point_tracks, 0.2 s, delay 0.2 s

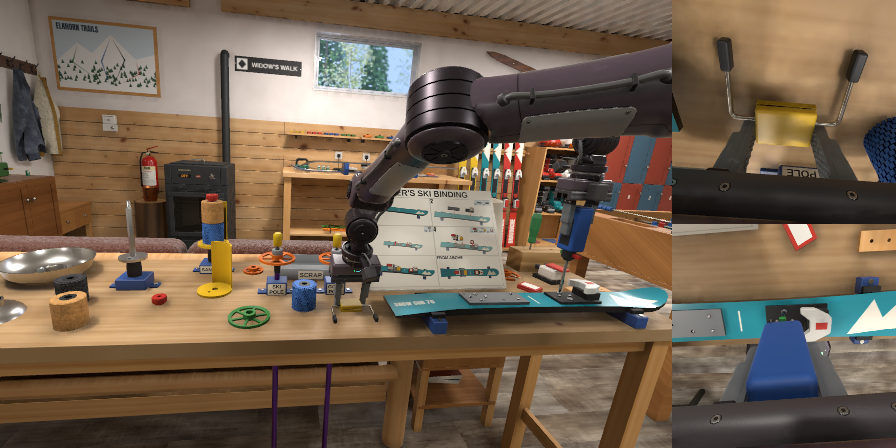R 568 14 785, -6 97 22, 98 2 19, 42. L 34 186 798, -9 88 46, -99 -2 -17, 51. Base. Camera 385, 6 -97 -24
0: (585.2, 178.3, 0.759)
1: (562.5, 228.7, 0.780)
2: (584.3, 229.1, 0.791)
10: (354.9, 258.6, 0.742)
11: (334.3, 300.2, 0.792)
12: (363.2, 299.5, 0.804)
base: (0.000, 0.000, 0.000)

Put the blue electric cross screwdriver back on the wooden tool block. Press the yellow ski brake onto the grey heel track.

0: (587.1, 159.4, 0.780)
1: (566.6, 209.0, 0.803)
2: (584.4, 209.5, 0.812)
10: (356.1, 250.1, 0.736)
11: (337.4, 292.4, 0.787)
12: (362.5, 292.0, 0.797)
